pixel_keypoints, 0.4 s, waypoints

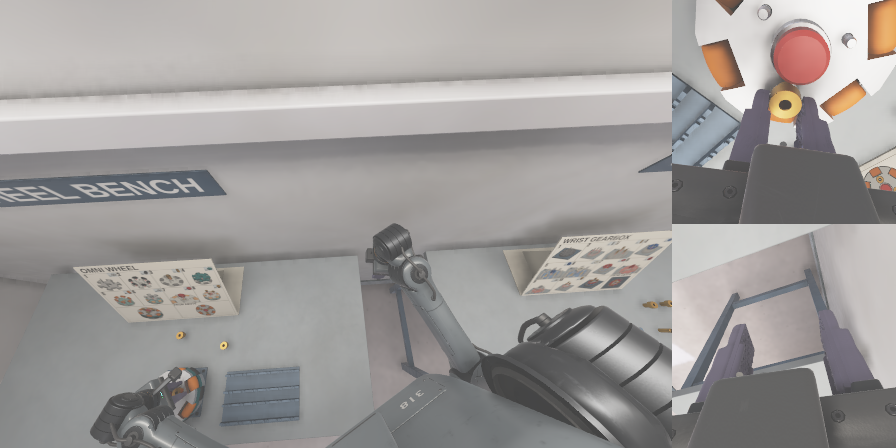R 129 130 701, 0 42 91, 7 -90 42, 56. L -488 517 692, 0 42 91, -63 -71 32, 25. Base. Camera 1807, 0 -42 -91

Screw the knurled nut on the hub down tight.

R547543500 L313768498343741497342758500 B500500500
